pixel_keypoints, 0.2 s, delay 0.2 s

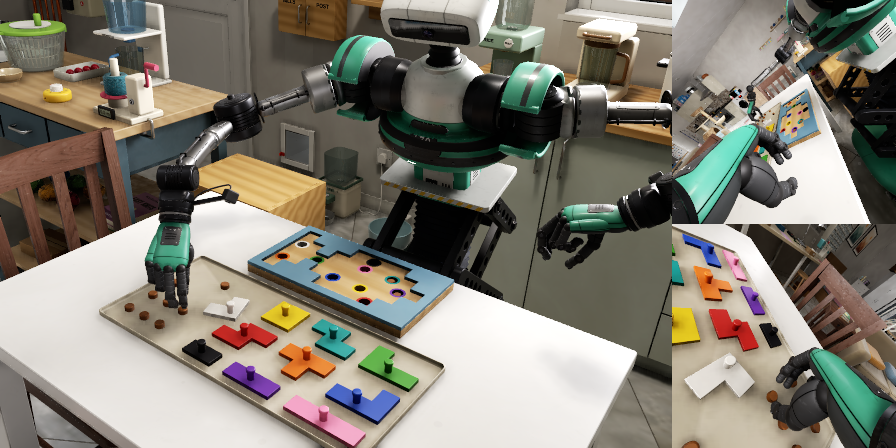R -289 134 1236, -2 89 46, -2 46 -89, 26, tips 14 26 125, 24 67 125, 7 67 125, -10 41 66, -21 39 60. L 396 57 1166, -29 80 53, 88 44 -18, 26, tips 15 -26 124, 23 -67 125, 6 -67 125, -10 -40 67, -21 -39 60. Base. Camera 737, 3 -89 -46

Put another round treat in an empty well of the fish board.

R342527504349602501344619505t501504500i500497500m500497500l500500500 L755464500734556500708537500t500500500i500500500m500500500r500500500l500500500 B500500500
